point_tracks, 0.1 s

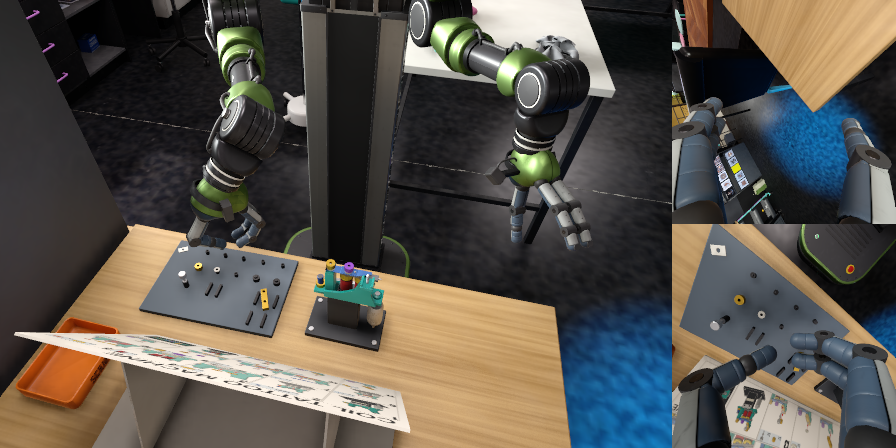R -187 37 785, -1 70 72, 88 -34 34, 13, tips 0 -16 129, 12 14 130, -12 15 130. L 338 21 713, 20 98 6, -21 -1 98, 126, tips 0 75 145, 12 -74 147, -12 -74 147. Base. Camera 1533, 1 -69 -72
0: (218.1, 193.8, 0.699)
1: (221.2, 247.1, 0.779)
2: (239.0, 240.5, 0.790)
3: (0.000, -0.016, 0.129)
4: (0.012, 0.014, 0.130)
5: (-0.012, 0.015, 0.130)
10: (530.5, 162.8, 0.706)
11: (515.6, 234.0, 0.784)
12: (577.2, 237.9, 0.642)
13: (0.000, 0.075, 0.145)
14: (0.012, -0.074, 0.147)
15: (-0.012, -0.074, 0.147)
base: (0.000, 0.000, 0.000)

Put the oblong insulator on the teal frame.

0: (206.8, 193.3, 0.716)
1: (209.6, 245.6, 0.796)
2: (228.4, 239.0, 0.808)
3: (0.000, -0.017, 0.130)
4: (0.012, 0.016, 0.131)
5: (-0.012, 0.016, 0.131)
10: (530.5, 162.8, 0.706)
11: (515.7, 234.0, 0.784)
12: (577.3, 237.9, 0.642)
